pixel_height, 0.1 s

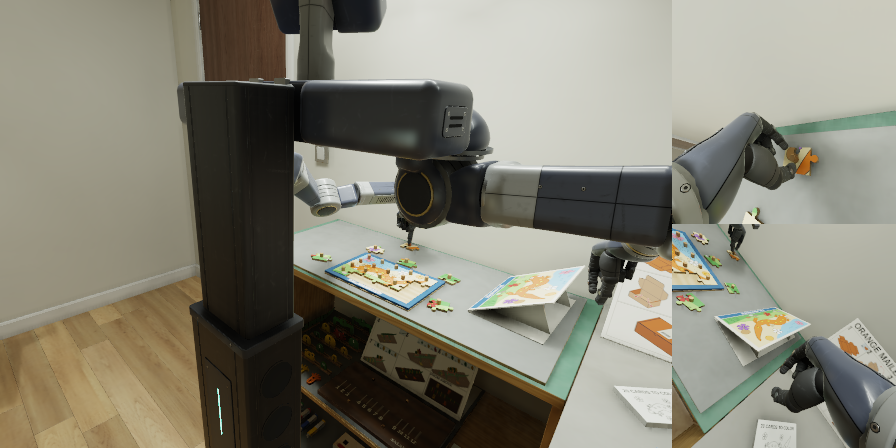R 518 329 612, 1 100 4, 30 -4 95, 12, tips 15 28 125, 15 66 126, 6 44 74, -10 40 66, -21 39 60. L 294 469 1248, 2 100 4, -22 4 -98, 12, tips 15 -27 124, 15 -66 126, 6 -43 74, -10 -40 66, -22 -39 60. Base. Camera 518, 1 32 95, 100 -4 0

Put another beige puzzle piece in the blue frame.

R596291190500500500499t500499500i500500500m500499499r500500499l500500499 L409240038500500500494t500496501i500506500m500500500r500500500l500500500 B500500500
